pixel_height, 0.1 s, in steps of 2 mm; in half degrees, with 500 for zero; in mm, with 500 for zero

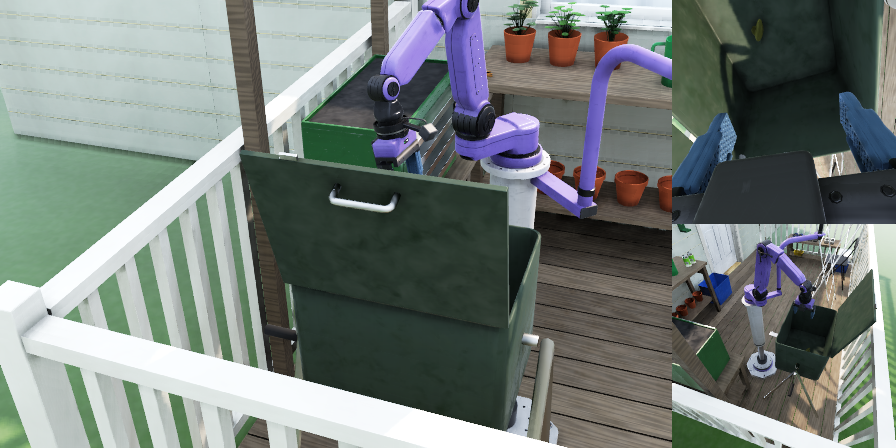R 98 743 1352, 18 98 -10, 51 0 86, 94. Camera 1826, -3 52 86, 100 6 0

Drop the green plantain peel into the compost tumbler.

R404187545500500500500
